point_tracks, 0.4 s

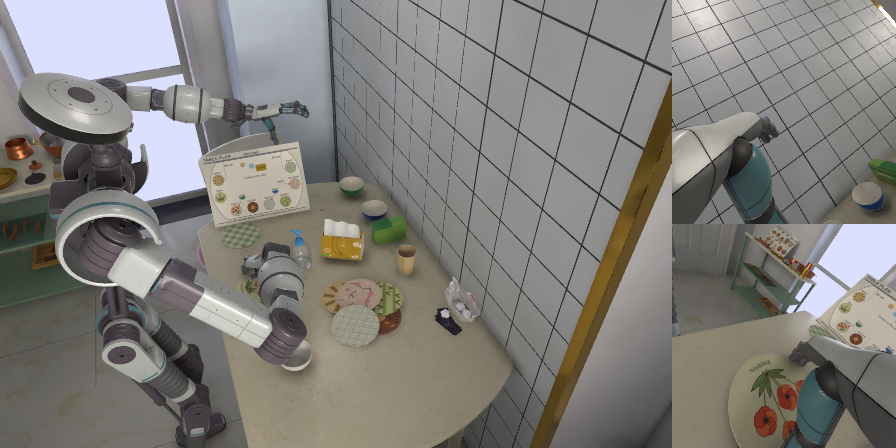R -289 228 1996, 4 76 65, -66 -47 59, 119, tips 19 -31 141, 29 147 143, 6 150 143. L -179 -384 2137, 70 54 47, -71 56 42, 119, tips 21 31 142, 30 -147 142, 6 -147 143. Base. Camera 1441, -4 -77 -64
0: (254.4, 260.6, 1.918)
1: (269.5, 293.3, 1.956)
2: (248.4, 273.4, 2.037)
3: (0.019, -0.031, 0.141)
4: (0.029, 0.147, 0.143)
5: (0.006, 0.150, 0.143)
10: (268.4, 109.4, 2.080)
11: (279.4, 139.0, 2.166)
12: (302.7, 117.2, 2.108)
13: (0.021, 0.031, 0.142)
14: (0.030, -0.147, 0.142)
15: (0.006, -0.147, 0.143)
base: (0.000, 0.000, 0.000)

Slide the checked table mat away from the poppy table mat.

0: (257.4, 266.3, 1.905)
1: (272.3, 299.3, 1.940)
2: (251.2, 279.3, 2.023)
3: (0.021, -0.028, 0.143)
4: (0.030, 0.141, 0.145)
5: (0.006, 0.144, 0.145)
10: (268.7, 109.5, 2.081)
11: (279.6, 139.1, 2.167)
12: (303.0, 117.3, 2.109)
13: (0.021, 0.032, 0.141)
